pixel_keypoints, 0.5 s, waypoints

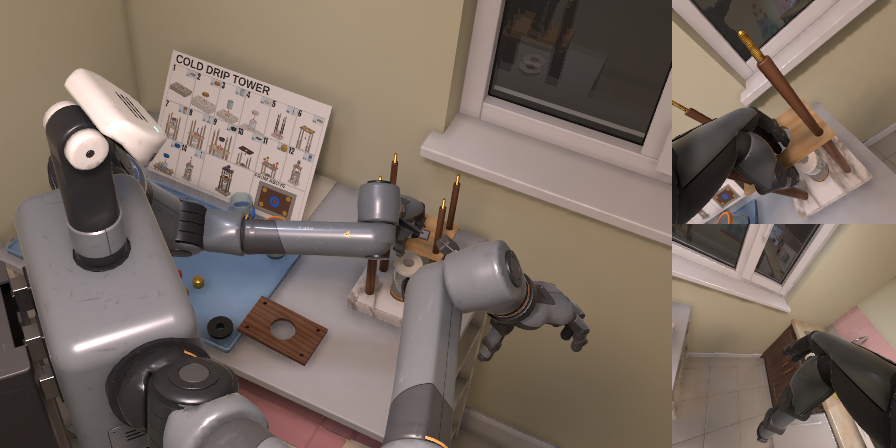R 252 153 1219, -3 69 72, 92 -27 30, 96, tips 17 -13 122, 29 106 123, 6 107 125, -18 107 121. L 137 33 1781, 0 68 73, -46 65 -61, 35, tips 17 -21 124, 26 -72 125, 6 -72 125, -13 -42 58. Base. Camera 2315, 3 -69 -72

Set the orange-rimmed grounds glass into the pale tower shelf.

R704583500 L572459500559547494578500507t500519500i502480500m500480499r500502508 B500500500
